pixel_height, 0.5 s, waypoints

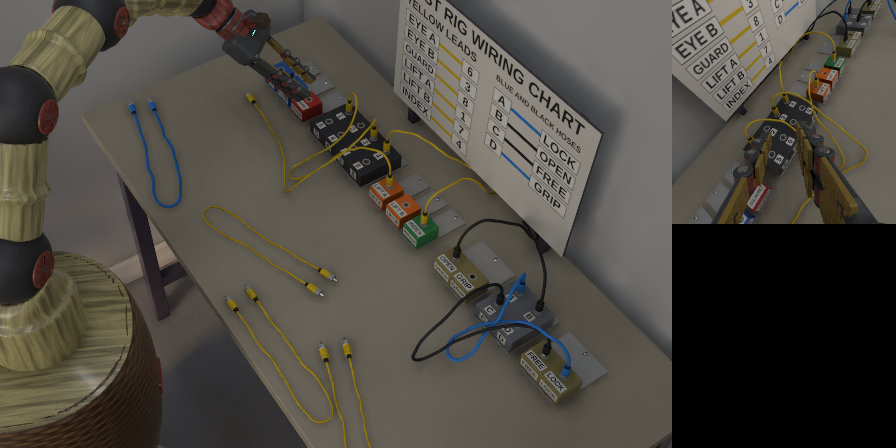R -61 1311 1432, 72 68 -15, -36 18 -92, 33. Base. Camera 1502, 1 78 63, 100 -1 0

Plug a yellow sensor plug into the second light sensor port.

R284072180523536551500 B501500500
